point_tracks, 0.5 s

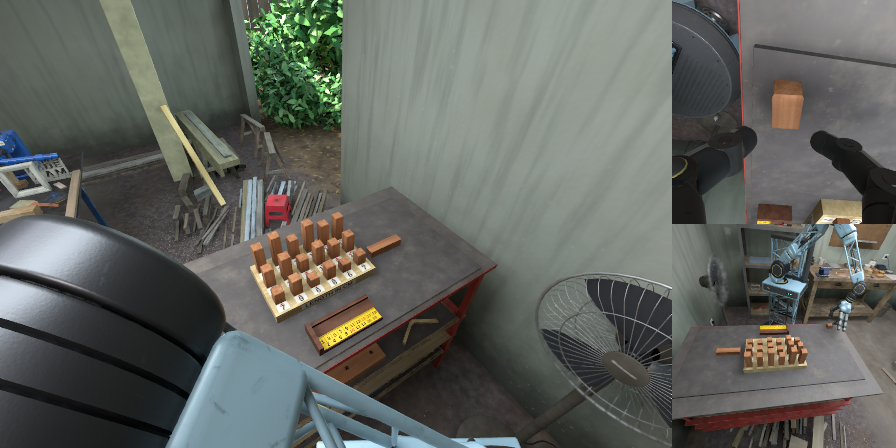R -355 414 644, 27 58 77, -60 -53 61, 50, tips 0 -38 175, 30 122 159, 0 36 178, -30 125 157. Base. Camera 823, 0 -76 -65
0: (125.1, 409.7, 0.552)
1: (174.6, 430.6, 0.623)
2: (166.1, 400.8, 0.665)
3: (0.000, -0.038, 0.175)
4: (0.030, 0.122, 0.159)
5: (0.000, 0.036, 0.178)
6: (-0.030, 0.125, 0.157)
base: (0.000, 0.000, 0.000)

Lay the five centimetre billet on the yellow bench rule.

0: (133.9, 413.7, 0.575)
1: (179.0, 427.9, 0.654)
2: (173.4, 409.4, 0.681)
3: (0.000, -0.026, 0.176)
4: (0.030, 0.125, 0.156)
5: (0.000, 0.023, 0.178)
